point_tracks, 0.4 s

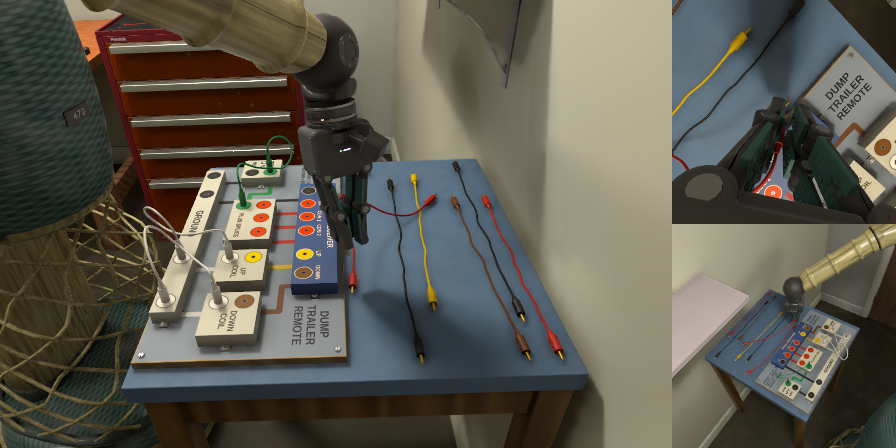R 16 7 671, 14 91 39, -90 28 -33, 10. Camera 493, -3 -82 -58
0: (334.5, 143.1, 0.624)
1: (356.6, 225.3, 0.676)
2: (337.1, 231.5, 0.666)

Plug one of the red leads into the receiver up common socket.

0: (321.0, 131.7, 0.657)
1: (322.9, 195.1, 0.747)
2: (311.2, 198.9, 0.739)
